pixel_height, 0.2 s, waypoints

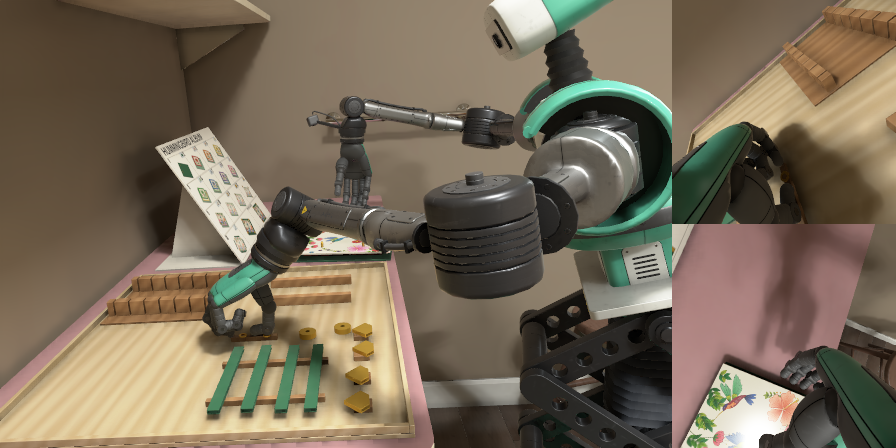R -3 297 1337, -23 77 -59, 23 64 74, 70, tips 15 4 124, 21 89 125, 4 89 125, -13 90 122, -27 90 109. L -165 375 773, 0 100 1, 100 0 -4, 12, tips 17 -28 106, 17 -66 108, 6 -44 74, -10 -40 66, -22 -39 60. Base. Camera 385, -2 26 97, 100 7 0

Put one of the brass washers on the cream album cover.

R342198088500500500501t500500500i500500500m499501500r500500500l500501500 L242339008500499499493t500495500i500505500m500500499r500500500l501501500 B500500500
